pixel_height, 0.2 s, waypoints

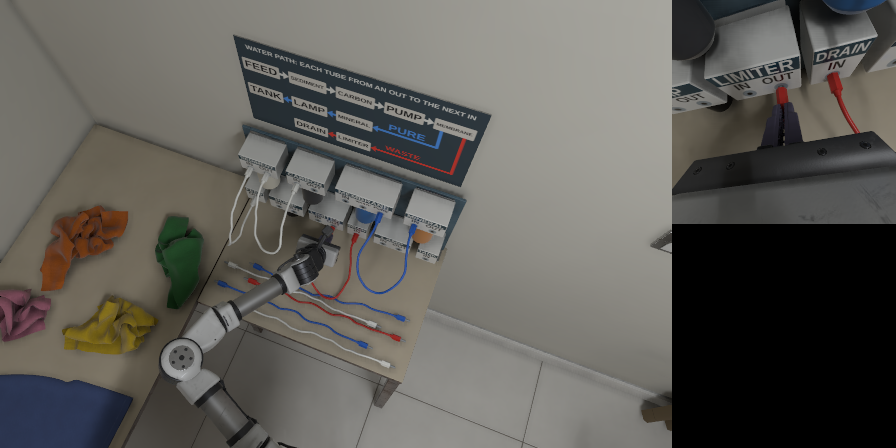R -35 1452 600, 26 69 68, 93 0 -36, 4. Base. Camera 1535, -1 91 40, 100 1 0

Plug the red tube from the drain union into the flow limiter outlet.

R329232083501500500496
